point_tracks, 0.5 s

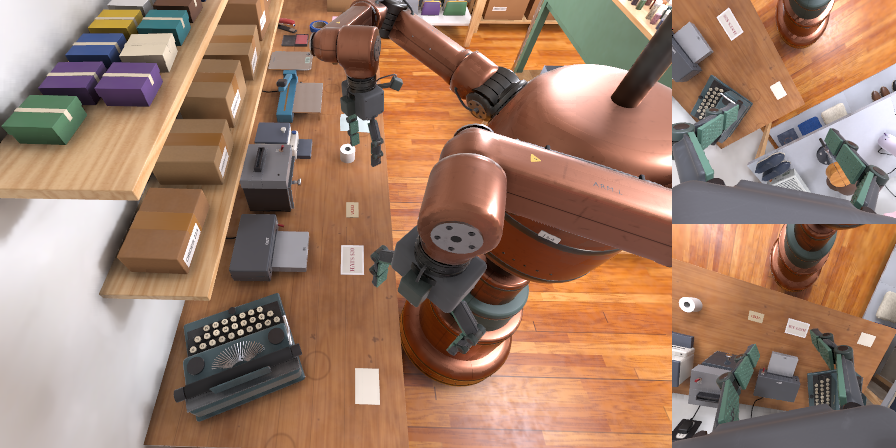R 76 -196 939, 10 62 78, 50 65 -58, 89. L 124 139 565, 1 58 81, 69 59 -43, 138. Camera 1042, 0 -58 -81
0: (362.2, 108.3, 0.845)
1: (353.0, 137.6, 0.970)
2: (375.7, 159.6, 0.907)
10: (429.5, 276.4, 0.467)
11: (455.3, 348.5, 0.531)
12: (376.6, 278.7, 0.598)

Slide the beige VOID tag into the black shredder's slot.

0: (353.8, 119.9, 0.926)
1: (358.7, 151.2, 1.036)
2: (363.3, 166.2, 0.978)
10: (429.6, 276.5, 0.467)
11: (455.3, 348.6, 0.531)
12: (376.6, 278.8, 0.598)
